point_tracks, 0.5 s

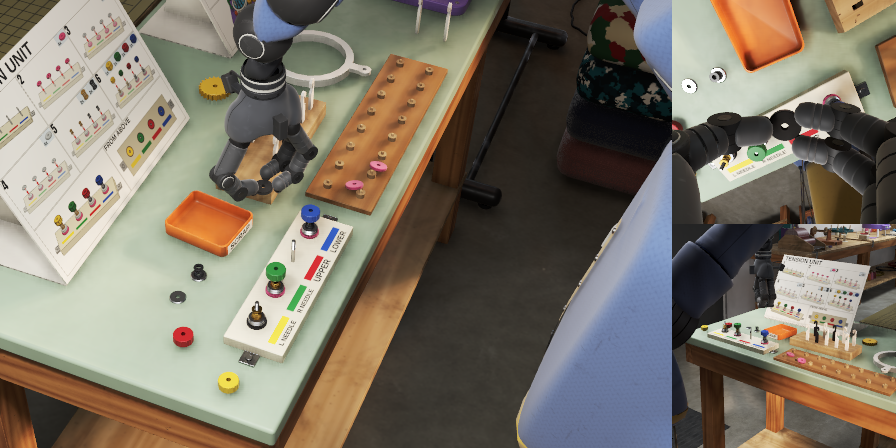R -105 -53 1600, -5 72 69, 80 -38 46, 16, tips 0 -21 159, 15 18 160, -15 18 160. Base. Camera 2071, 6 -72 -69
0: (262.0, 120.0, 1.517)
1: (251.1, 190.6, 1.592)
2: (272.0, 181.4, 1.608)
3: (0.000, -0.021, 0.159)
4: (0.015, 0.018, 0.160)
5: (-0.015, 0.018, 0.160)
base: (0.000, 0.000, 0.000)

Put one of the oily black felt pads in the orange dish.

0: (233.3, 107.5, 1.534)
1: (229.7, 177.2, 1.610)
2: (238.5, 169.5, 1.623)
3: (0.000, -0.016, 0.156)
4: (0.015, 0.014, 0.158)
5: (-0.015, 0.014, 0.158)
